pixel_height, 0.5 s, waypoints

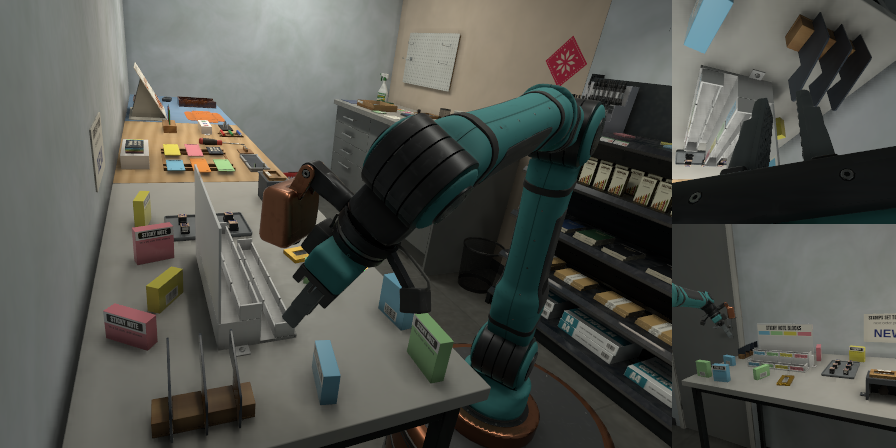R -10 288 427, -44 87 23, -46 0 -89, 22. Base. Camera 453, 4 38 93, 99 -11 0

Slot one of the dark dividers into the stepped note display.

R248357107528561531500 B500500500
